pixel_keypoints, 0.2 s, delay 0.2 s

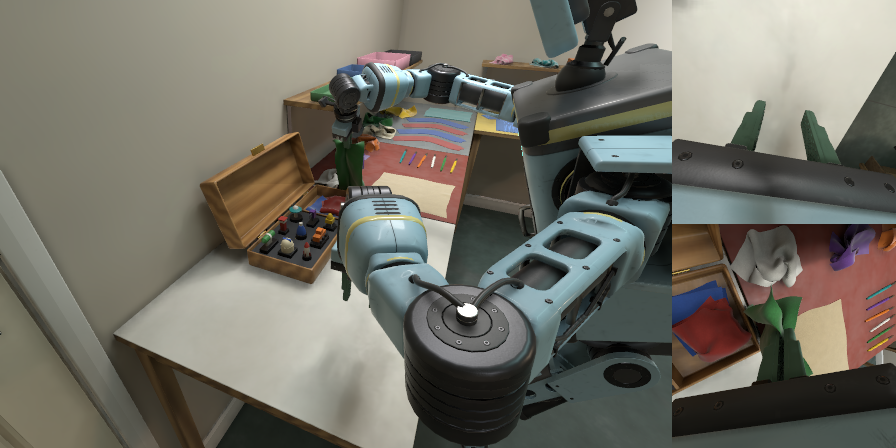R 39 -266 1086, 8 47 88, 41 -82 40, 3. L 47 146 657, -3 84 54, 94 21 -28, 43. Base. Camera 1374, 3 -84 -55

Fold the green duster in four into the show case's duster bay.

R500338480499389474504379481 L527536500
